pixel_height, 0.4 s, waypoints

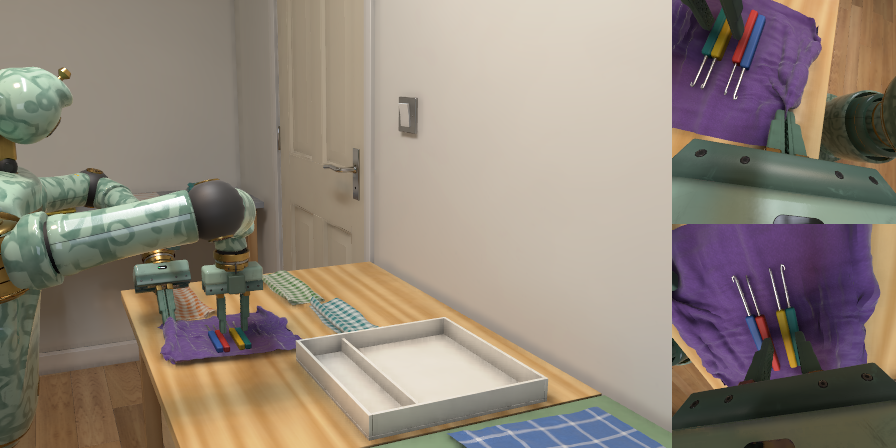R -205 489 1323, -1 100 0, 94 1 35, 31. L -346 497 1382, 24 79 -56, -92 -1 -40, 2. Base. Camera 521, 0 21 98, 100 1 0

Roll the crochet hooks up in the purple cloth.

R238323033500500500500 L168319024500500500502 B500500500
